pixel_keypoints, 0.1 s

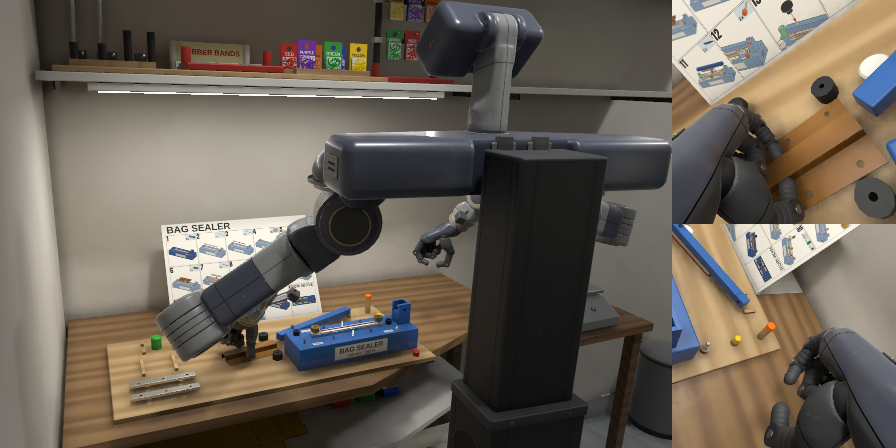R 261 117 1502, -3 97 25, -88 -15 44, 10, tips 17 30 107, 18 65 108, 7 44 74, -10 40 66, -22 39 60. L -221 316 1338, -3 97 25, 55 22 -80, 8, tips 18 -30 106, 18 -63 108, 6 -43 66, -10 -40 59, -21 -40 54. Base. Camera 657, 3 -97 -25

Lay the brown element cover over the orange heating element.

R598499500601565499589562501t500499500i500500500m500500500r500500500l500500500 L403621494405692496401687491t501489495i502512494m500500497r500499498l500499499 B500500500
